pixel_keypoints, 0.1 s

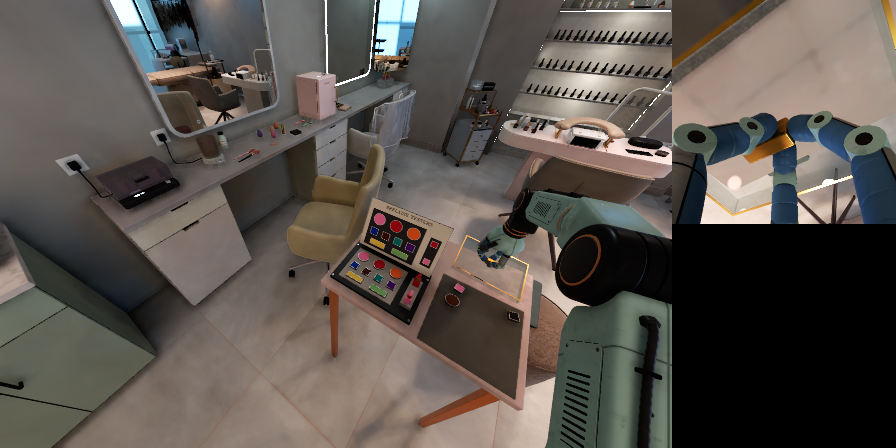R 511 120 748, 4 67 74, 14 -74 66, 10, tips 0 -14 146, 10 5 145, -11 7 146. Base. Camera 689, 0 -72 -69

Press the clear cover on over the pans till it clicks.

R673524420654565432651548440t500523486i475486481m528482477
